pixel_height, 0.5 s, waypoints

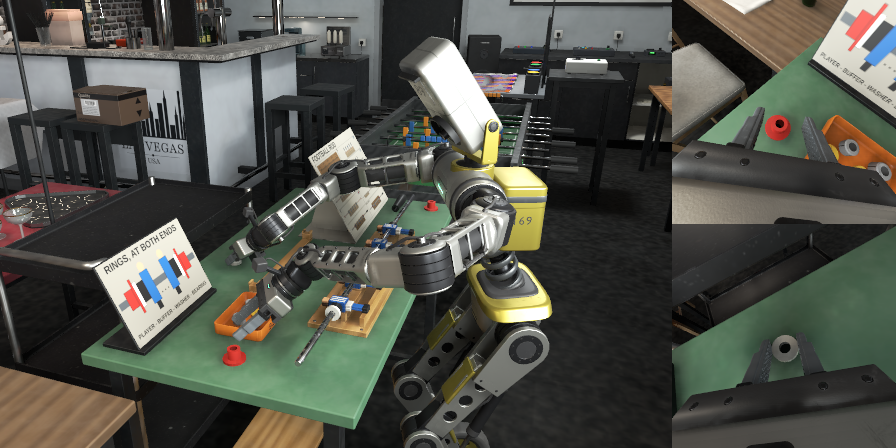R -293 724 1520, -59 65 48, 63 0 77, 35. L -206 659 1054, -75 64 -14, -19 0 98, 53. Base. Camera 740, 0 38 93, 100 0 0

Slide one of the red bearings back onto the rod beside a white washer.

R248233085488507497465 L232344036500500500492 B500500500
